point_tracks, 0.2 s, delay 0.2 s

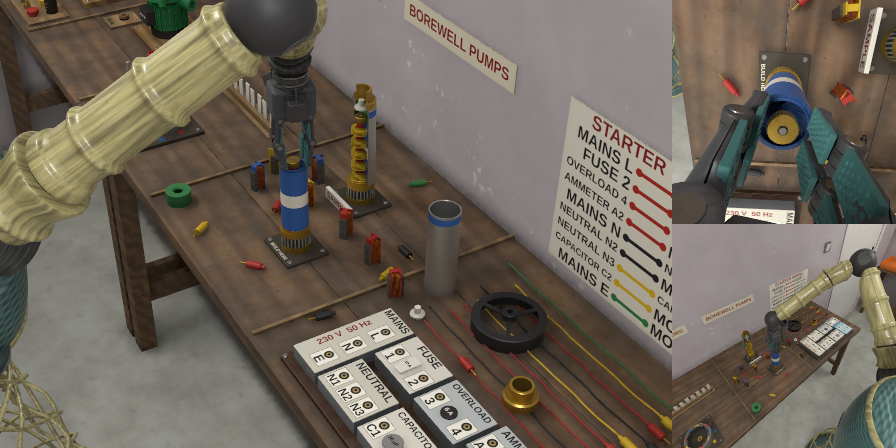R -79 -131 1904, 1 81 59, 96 -17 22, 35. Base. Camera 1248, -1 -80 -59
0: (290.3, 95.3, 1.833)
1: (277.9, 154.6, 1.898)
2: (306.7, 150.0, 1.910)
base: (0.000, 0.000, 0.000)

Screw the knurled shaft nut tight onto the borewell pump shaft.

0: (290.5, 95.5, 1.833)
1: (285.7, 159.8, 1.884)
2: (299.3, 145.3, 1.924)
